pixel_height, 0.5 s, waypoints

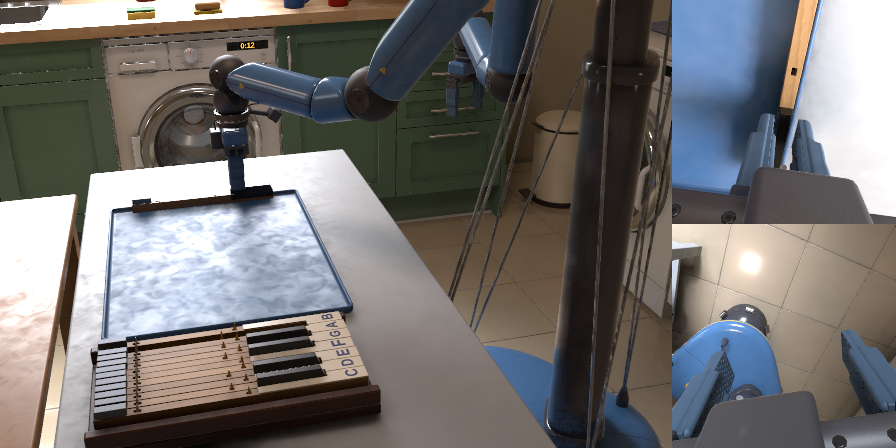R 319 603 1985, 0 100 0, 71 0 70, 94. L -217 609 1522, 0 100 0, -22 0 98, 18. Base. Camera 658, -1 42 91, 100 2 0

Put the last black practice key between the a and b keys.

R464106055 L236185039500500500482 B500500500
